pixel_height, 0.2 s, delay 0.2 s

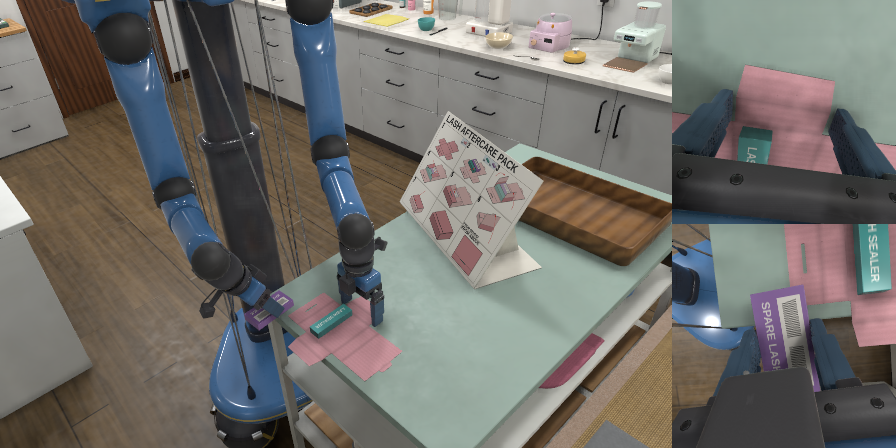R -219 837 881, 34 88 34, 70 0 -71, 51. L -10 883 898, 0 100 0, 66 0 -75, 94. Base. Camera 897, -5 58 81, 100 8 0

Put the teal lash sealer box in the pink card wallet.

R268303060500500500496 L360308010499500501492 B500500500
